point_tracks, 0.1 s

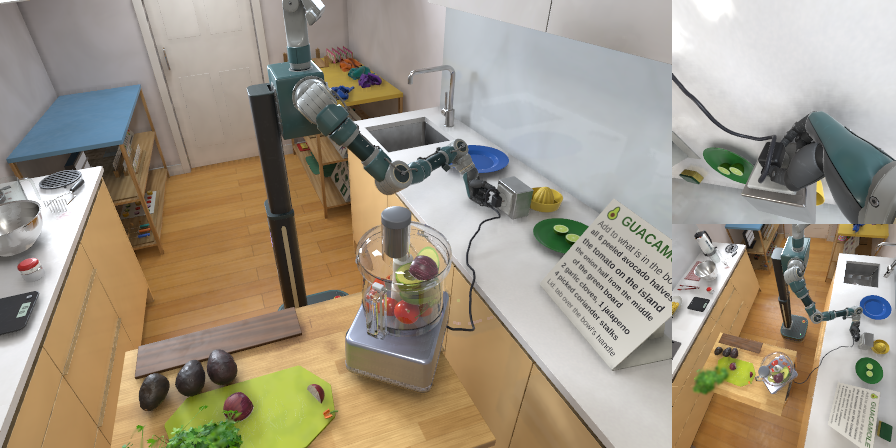R 562 -90 1538, 73 45 -51, -7 79 61, 22, tips 17 20 124, 15 70 125, 6 45 63, -10 43 56, -22 41 51. Base. Camera 886, -7 -82 -56
0: (463.1, 183.8, 1.599)
1: (494.6, 192.7, 1.525)
2: (491.2, 202.4, 1.551)
3: (0.017, 0.020, 0.124)
4: (0.015, 0.070, 0.125)
5: (0.006, 0.045, 0.063)
6: (-0.010, 0.043, 0.056)
7: (-0.022, 0.041, 0.051)
base: (0.000, 0.000, 0.000)

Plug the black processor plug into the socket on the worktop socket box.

0: (465.6, 183.5, 1.598)
1: (496.7, 194.0, 1.529)
2: (494.5, 200.2, 1.545)
3: (0.016, 0.043, 0.119)
4: (0.018, 0.047, 0.118)
5: (0.006, 0.045, 0.062)
6: (-0.010, 0.042, 0.056)
7: (-0.021, 0.042, 0.051)
